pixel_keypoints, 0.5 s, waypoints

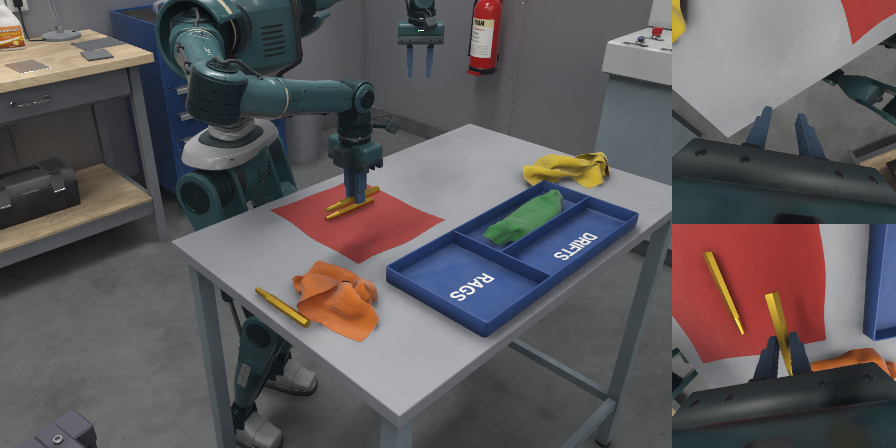R 40 -59 1253, 3 87 49, 65 36 -67, 16. L 211 -385 1553, 3 87 49, -100 -2 9, 34. Base. Camera 665, -2 -87 -49

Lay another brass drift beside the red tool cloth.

R508363589504435581511440591 L584199500 B500500500
